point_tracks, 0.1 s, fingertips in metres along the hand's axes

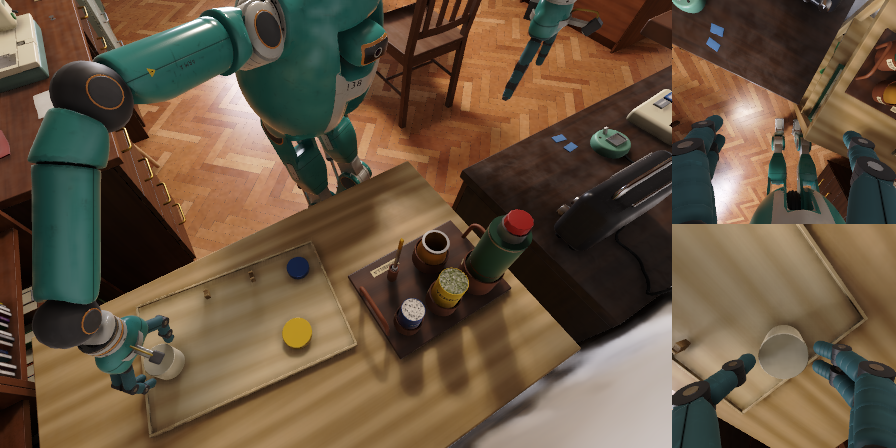R -340 254 650, 6 54 84, -28 81 -51, 63, tips 0 -40 145, 12 40 147, -12 40 146. L 389 -313 716, 3 54 84, -61 68 -41, 126, tips 0 75 145, 12 -74 147, -12 -74 147. Base. Camera 742, -3 -53 -84
0: (118.1, 341.1, 0.549)
1: (166.8, 335.8, 0.671)
2: (142.9, 380.2, 0.629)
3 thumb: (0.000, -0.040, 0.145)
4 index: (0.012, 0.040, 0.147)
5 middle: (-0.012, 0.040, 0.146)
10: (550.6, 12.1, 0.615)
11: (507.8, 91.1, 0.686)
12: (534.7, 56.1, 0.747)
13 thumb: (0.000, 0.075, 0.145)
14 index: (0.012, -0.074, 0.147)
15 middle: (-0.012, -0.074, 0.147)
base: (0.000, 0.000, 0.000)

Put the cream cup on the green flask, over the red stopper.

0: (125.2, 343.4, 0.567)
1: (171.7, 337.3, 0.689)
2: (148.0, 381.9, 0.646)
3 thumb: (0.000, -0.041, 0.145)
4 index: (0.012, 0.039, 0.147)
5 middle: (-0.012, 0.040, 0.147)
10: (550.7, 12.3, 0.615)
11: (507.9, 91.3, 0.686)
12: (534.8, 56.2, 0.746)
